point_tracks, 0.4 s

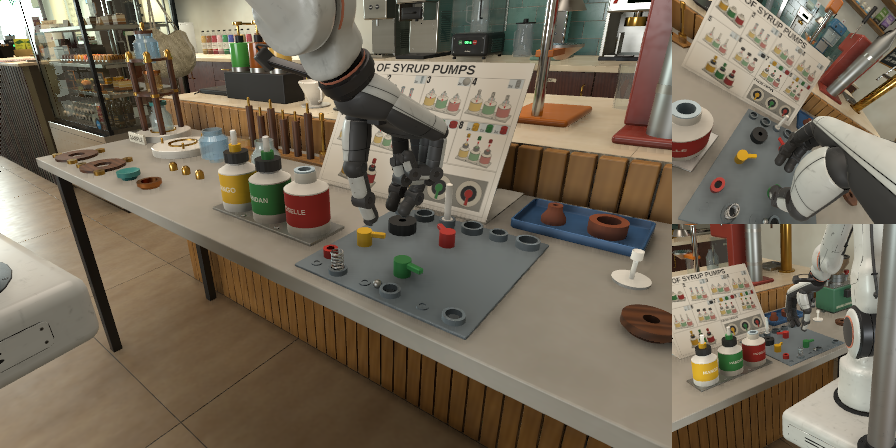R 70 -26 625, 4 91 41, 79 -28 55, 33, tips 21 39 176, 34 94 178, 9 94 178, -14 57 94, -30 56 85. Base. Camera 338, -4 -91 -41
0: (384.6, 120.3, 0.576)
1: (370.1, 209.8, 0.610)
2: (397.1, 200.3, 0.639)
3: (0.021, 0.039, 0.176)
4: (0.034, 0.094, 0.178)
5: (0.009, 0.094, 0.178)
6: (-0.014, 0.057, 0.094)
7: (-0.030, 0.056, 0.085)
base: (0.000, 0.000, 0.000)

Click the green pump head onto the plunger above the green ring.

0: (404.1, 151.7, 0.567)
1: (390.7, 241.5, 0.599)
2: (412.3, 228.6, 0.634)
3: (0.021, 0.040, 0.176)
5: (0.008, 0.093, 0.178)
7: (-0.030, 0.055, 0.084)
